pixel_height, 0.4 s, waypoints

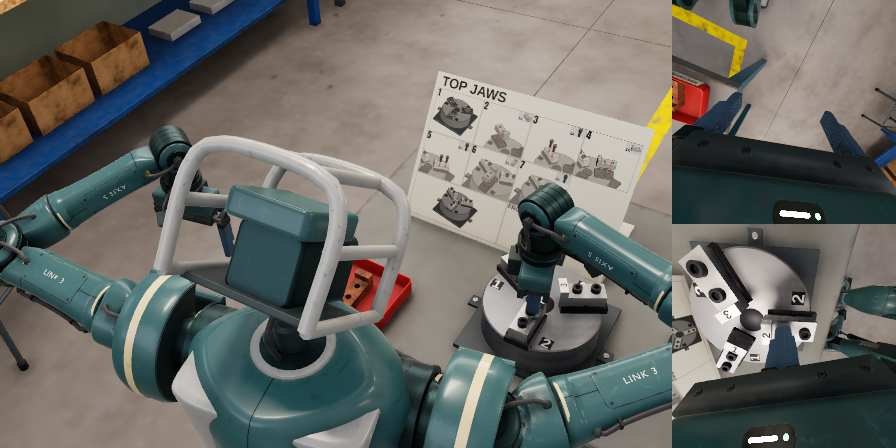R 234 928 765, 1 100 1, -32 1 -95, 0. L -329 900 934, 0 100 0, -92 0 39, 110. Base. Camera 1054, -6 68 73, 100 9 0

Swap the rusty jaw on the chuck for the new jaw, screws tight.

R531302131500453501523 L200240154500500500500 B500500500
